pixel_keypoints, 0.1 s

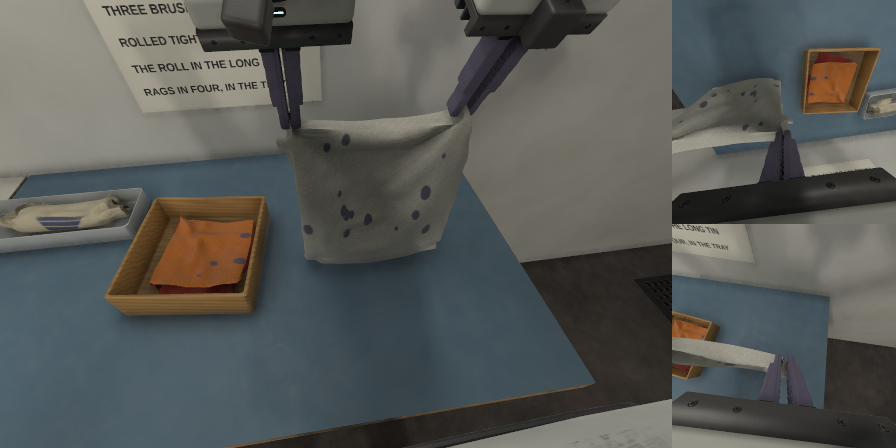R 171 -162 404, -8 32 94, 99 -9 12, 10. L -59 -138 383, -5 32 95, -99 11 -9, 2. Base. Head -10 50. Camera 520, 0 -64 -76

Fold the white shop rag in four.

R690166467619305477638304476 L438180465440324475462322476 E499500
